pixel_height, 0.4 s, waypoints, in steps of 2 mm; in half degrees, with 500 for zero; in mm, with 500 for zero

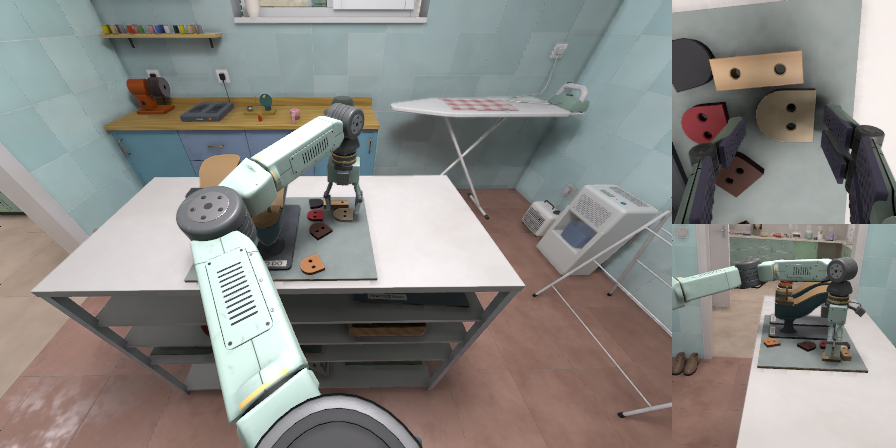R 20 432 577, 0 100 0, 100 0 -8, 72. Camera 1342, 0 66 75, 100 0 0

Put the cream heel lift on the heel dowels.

R342211443500499500500
